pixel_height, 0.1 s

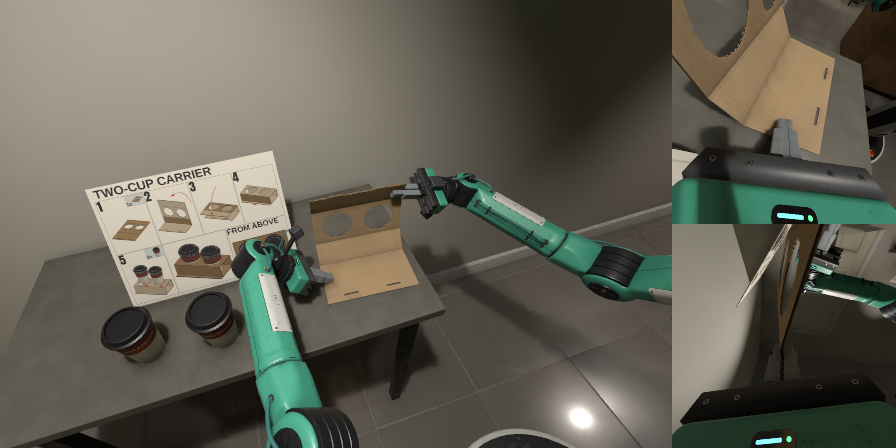R 114 506 600, -91 -28 -30, 21 33 -92, 2. L -60 671 474, 71 66 23, 40 -12 -91, 0. Base. Camera 689, -4 71 70, 100 6 0

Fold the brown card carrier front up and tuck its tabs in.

R397196180520498505498 L327279009499500501500 B500500500
